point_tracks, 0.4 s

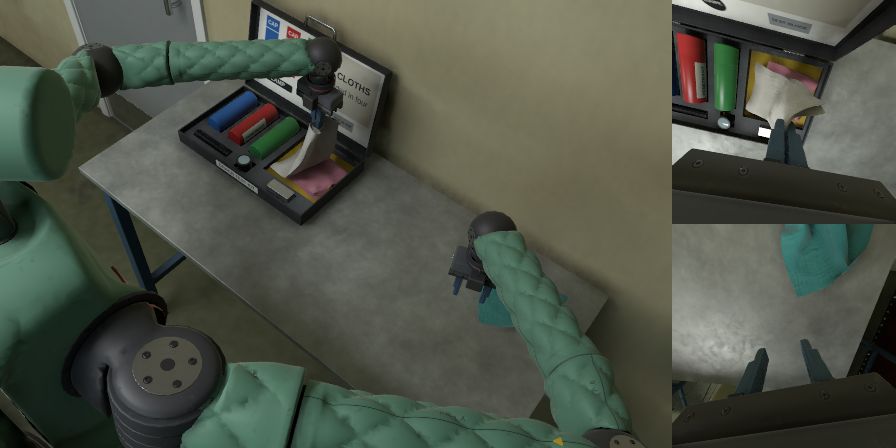R 283 145 1333, -3 61 79, 94 29 -18, 46. L -46 -258 1598, -8 58 81, 76 56 -33, 2. Base. Camera 1317, 3 -61 -79
0: (481.2, 260.0, 1.238)
1: (453.7, 286.9, 1.339)
2: (484.2, 296.5, 1.327)
10: (319.4, 85.4, 1.500)
11: (320.0, 123.5, 1.594)
12: (313.4, 119.1, 1.601)
base: (0.000, 0.000, 0.000)

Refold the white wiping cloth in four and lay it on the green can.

0: (481.2, 259.9, 1.238)
1: (453.7, 286.9, 1.339)
2: (484.2, 296.5, 1.327)
10: (327.2, 98.9, 1.512)
11: (327.6, 136.0, 1.605)
12: (320.6, 131.3, 1.613)
